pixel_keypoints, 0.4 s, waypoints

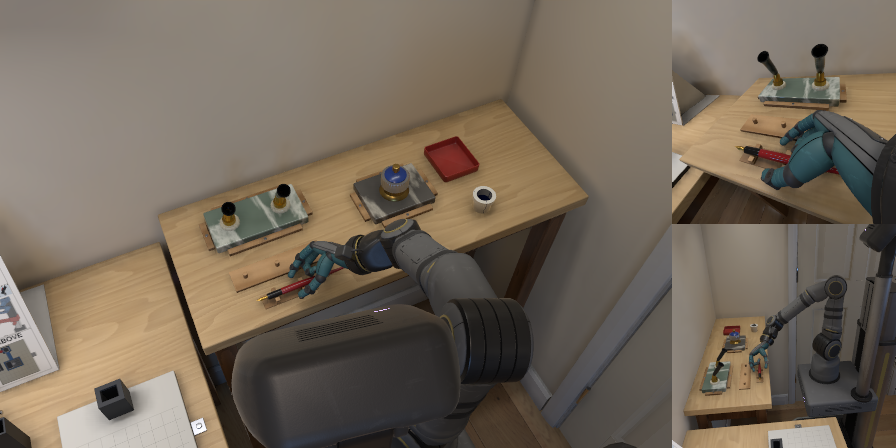R -65 100 1071, -65 72 23, -39 -58 71, 25, tips 13 13 105, 13 65 106, 6 37 63. Base. Camera 941, -2 -60 -80

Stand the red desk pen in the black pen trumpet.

R507514505463595512459582497t501520496i502477495m500500498 B500500500
